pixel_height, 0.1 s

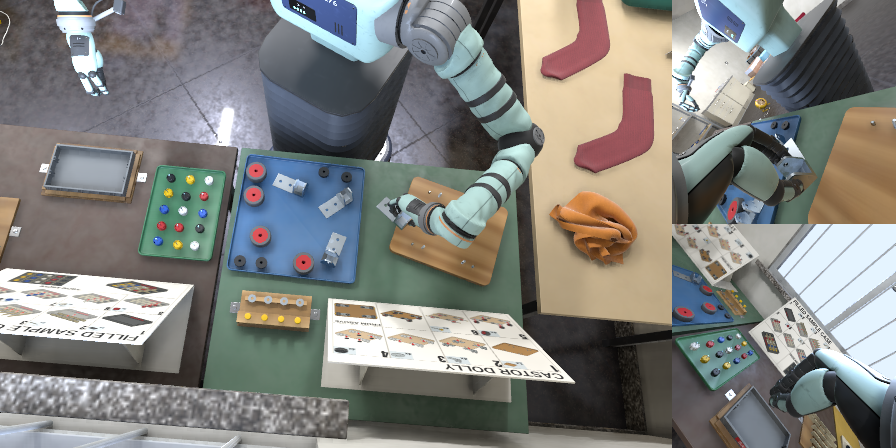R -435 846 576, 1 98 -18, 6 -18 -98, 0, tips 12 34 104, 18 42 105, 4 41 105. L 214 966 352, -1 100 -1, 71 0 -70, 23, tips 13 -22 104, 18 -57 105, 3 -58 105. Base. Camera 1065, 6 94 32, 100 -6 0

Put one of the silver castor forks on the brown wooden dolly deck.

R102089219t500504499i500497499m500499500 L428213098500490499485t502484495i499510498m500505499
